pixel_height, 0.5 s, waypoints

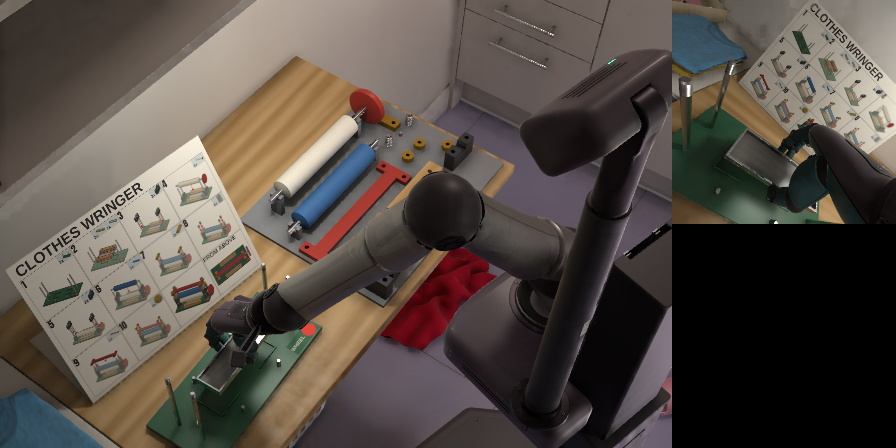R -175 1439 871, 1 100 0, -85 1 53, 44, tips 15 16 124, 24 75 126, 6 75 126, -10 43 56, -22 42 51. Base. Camera 1534, 0 78 63, 100 0 0

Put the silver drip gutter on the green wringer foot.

R235362054500500501485t502525495i499488498m499488497r500500500l500500500 B500500500
